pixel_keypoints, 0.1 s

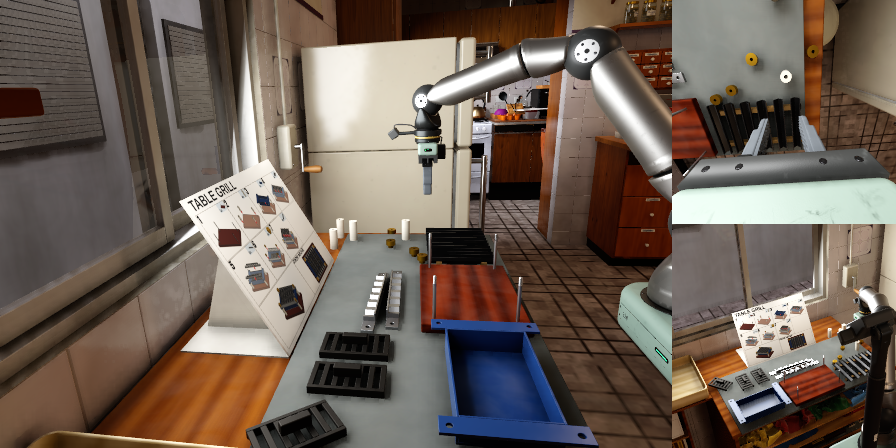R 242 -96 1161, 5 96 28, 17 -29 94, 42. Base. Camera 410, -5 -96 -29

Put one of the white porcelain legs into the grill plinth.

R578395517577465517577458516 B500500500
